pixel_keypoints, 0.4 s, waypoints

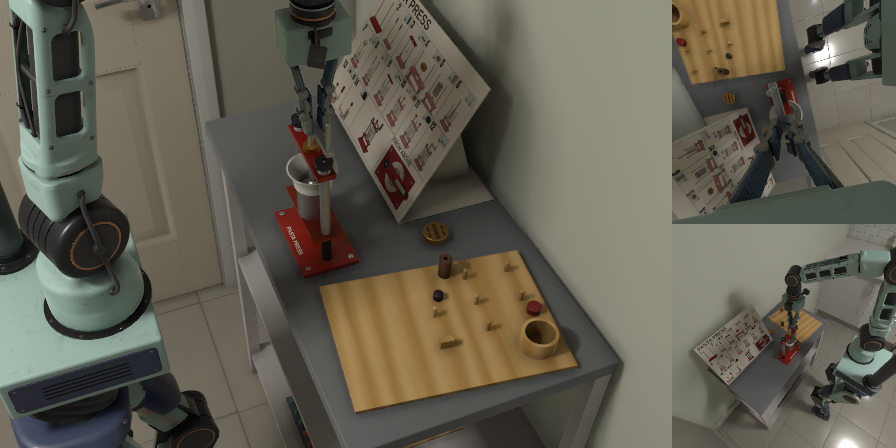R -32 -159 1293, 0 71 71, -94 24 -24, 12. Base. Camera 1089, -1 -71 -71

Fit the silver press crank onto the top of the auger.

R478264515485359512473364515 B500500500
